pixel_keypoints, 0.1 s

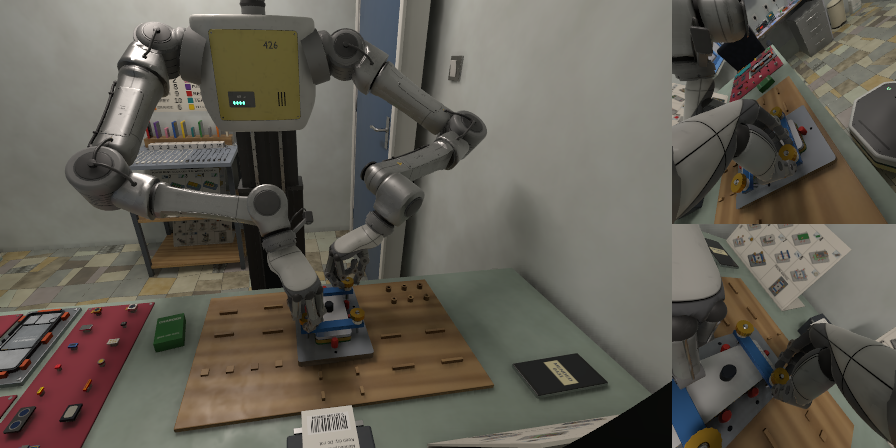R -59 186 662, -1 89 45, 56 38 -74, 21, tips 15 31 134, 26 69 136, 7 68 135, -11 44 64. L 26 130 774, 0 90 44, 98 -9 19, 22, tips 15 -30 134, 25 -68 135, 6 -67 135, -11 -44 64. Base. Camera 544, 1 -89 -45

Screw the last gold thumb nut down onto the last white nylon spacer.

R468561502466626506475647497t500500500i500500500m500501500r500500501 L511514497521581497500583500t500500500i499501499m499500500r500500501 B500500500
